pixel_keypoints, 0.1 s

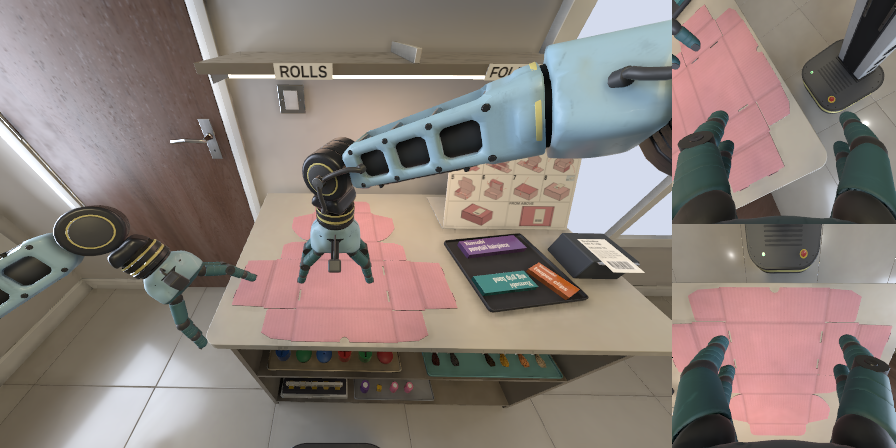R -1 91 446, 0 75 66, -100 0 0, 112, tips 19 -66 131, 19 66 131, -19 66 131, -19 -66 131. L -215 153 428, 54 66 52, -49 75 -44, 112, tips 19 66 131, 19 -66 131, -19 -66 131, -19 66 131. Base. Head 0 41. Camera 526, 0 -75 -66

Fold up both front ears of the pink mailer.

R498500500531567500466567500 L345565547378649595425577473 B500500500 E501500
